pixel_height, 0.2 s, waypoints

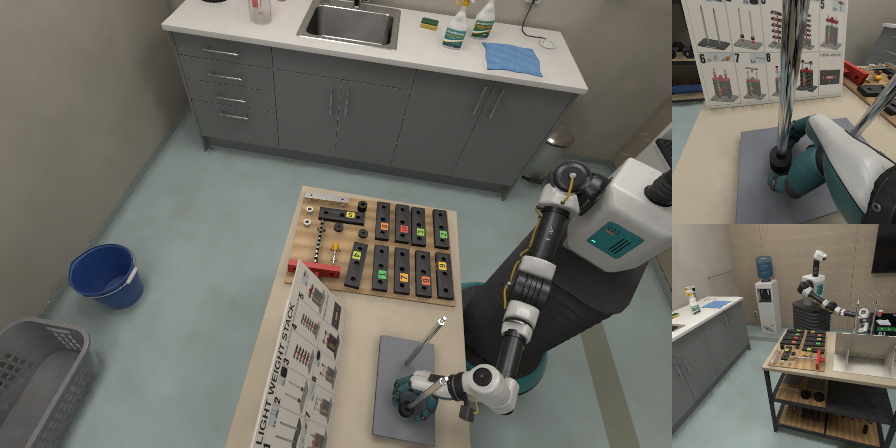R 259 1003 162, -33 85 -41, -78 0 63, 49, tips 15 15 125, 24 79 126, 6 79 125, -10 40 60, -22 41 54. Base. Camera 1048, 6 80 60, 100 -7 0

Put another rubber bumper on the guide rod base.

R407407045500500500501t500499500i500500500m500500500r500500502l501498504 B500500500
